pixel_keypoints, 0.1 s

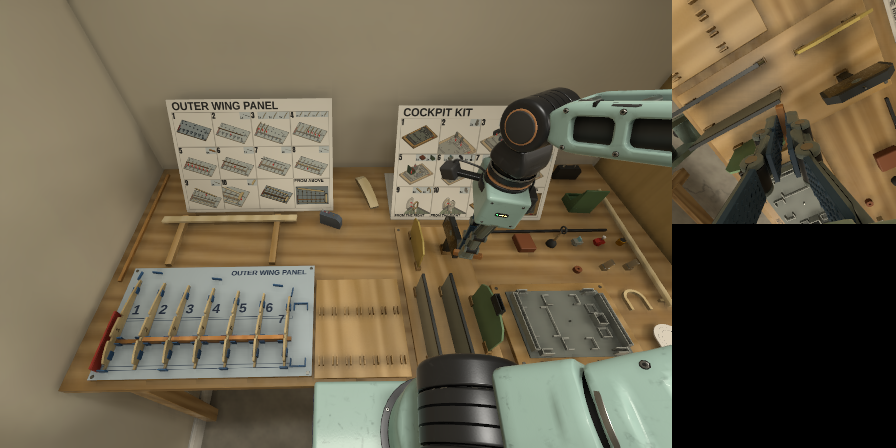R 256 45 607, 1 62 78, 23 -76 60, 7. Base. Head -1 52. Camera 1536, 0 -62 -78

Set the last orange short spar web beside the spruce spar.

R622482495603549499602535493 B500500500
